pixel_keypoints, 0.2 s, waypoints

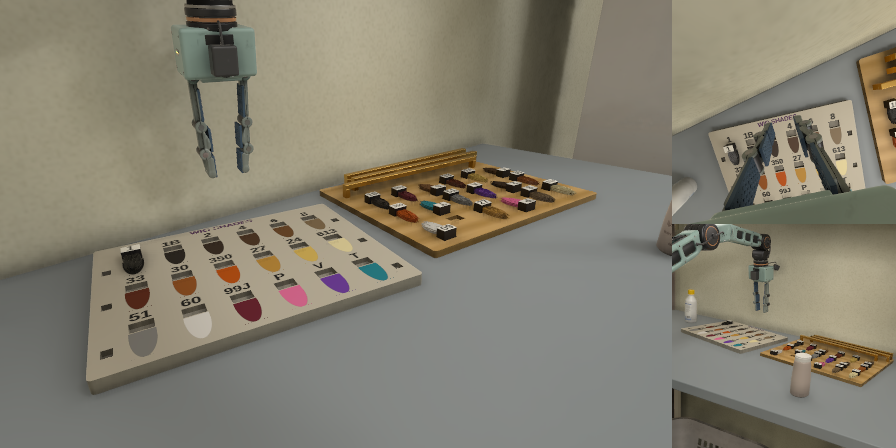R -165 -97 625, -3 87 50, 88 -21 43, 36. Base. Camera 275, -4 -92 -40

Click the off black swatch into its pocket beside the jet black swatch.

R417276546406399543440390540 B500500500
